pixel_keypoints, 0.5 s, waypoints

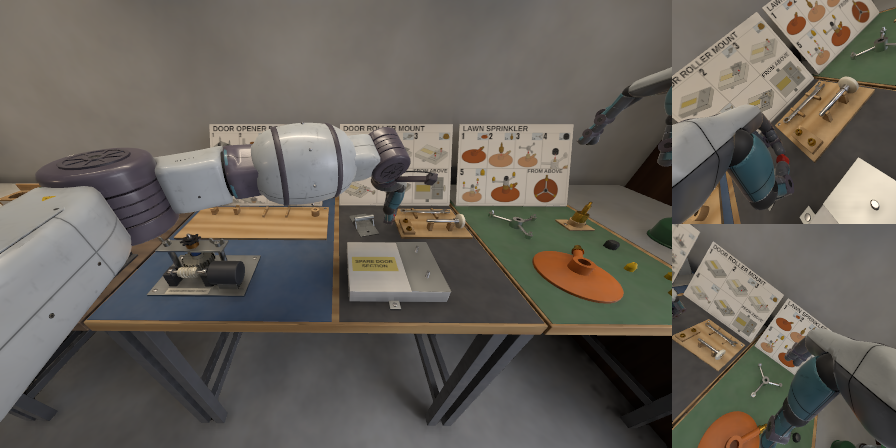R 587 -160 456, 0 82 57, -8 -56 82, 119, tips 21 -14 152, 30 130 154, 6 130 155. L 162 -16 669, 1 82 57, -35 54 -77, 2, tips 24 -41 132, 27 -73 135, 9 -55 80. Base. Head -5 34. Camera 431, 0 -82 -57

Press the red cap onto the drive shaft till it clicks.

R834276501828398501750369501t500500500m500500500 L517430434514491445516488435t502487495i502513494m500499499 B500500500 E499500
